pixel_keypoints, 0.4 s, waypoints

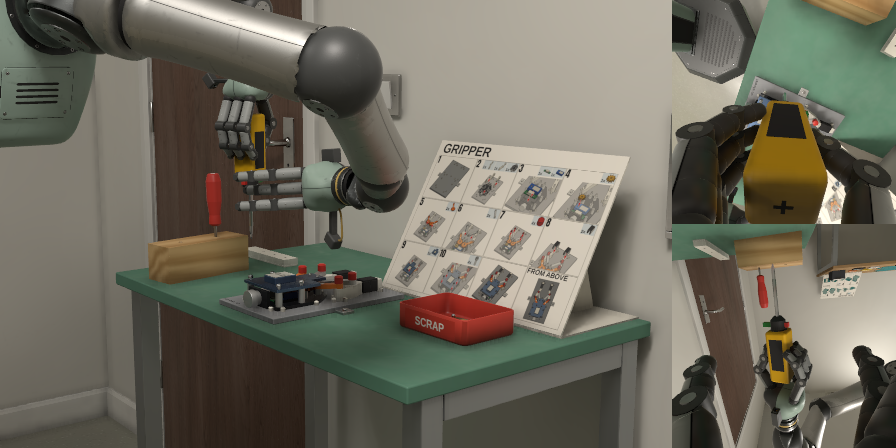R -74 -61 1585, -60 -3 80, -79 10 -60, 126, tips 0 -76 145, 23 102 129, 0 74 147, -23 102 129. L -148 -131 1691, -1 99 17, 54 -13 83, 36, tips 0 27 144, 23 -25 146, 0 -26 146, -23 -22 146. Base. Camera 414, 0 -99 -17

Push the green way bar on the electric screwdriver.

R498442500489438500416448500t500501500i500500500m500499500r500500500 L433280477443387471423388483t500473490i500515496m500515496r500514495 B500500500
